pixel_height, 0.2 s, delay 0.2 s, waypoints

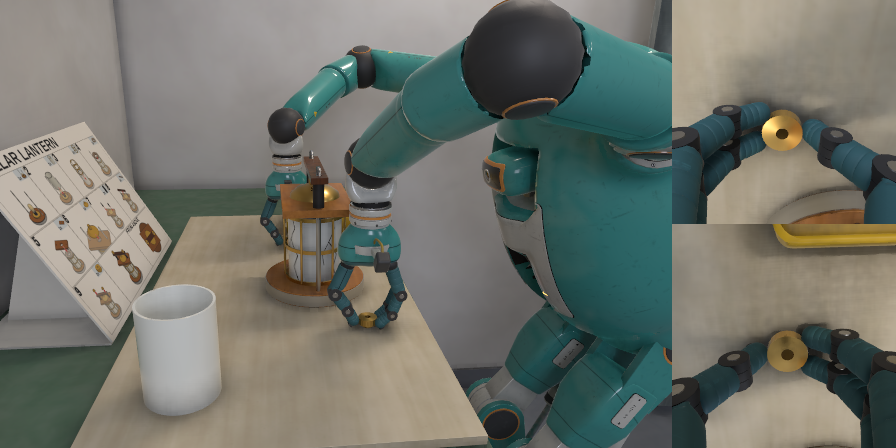R -96 373 1030, 0 100 0, 99 0 13, 23, tips 0 -20 145, 12 20 146, -12 19 146. L 51 374 693, 0 100 0, -99 0 -12, 23, tips 0 21 145, 12 -18 146, -12 -20 146. Base. Camera 403, 0 31 95, 100 -1 0

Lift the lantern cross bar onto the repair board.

R287228050500500500519t500489500i500509500m500509500 L366315029500500500515t500507501i500491500m500493500 B500500500
